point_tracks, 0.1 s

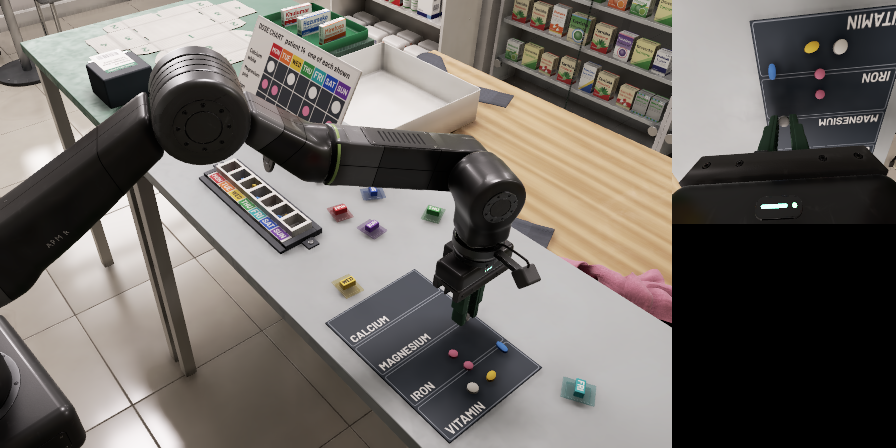R 192 131 933, 0 77 64, -78 40 -48, 15. Base. Camera 729, -1 -77 -64
0: (475.2, 251.2, 0.857)
1: (472.0, 305.5, 0.941)
2: (455.9, 316.6, 0.925)
base: (0.000, 0.000, 0.000)

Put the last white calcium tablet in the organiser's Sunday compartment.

0: (457.6, 229.6, 0.858)
1: (455.3, 286.2, 0.942)
2: (440.3, 296.0, 0.927)
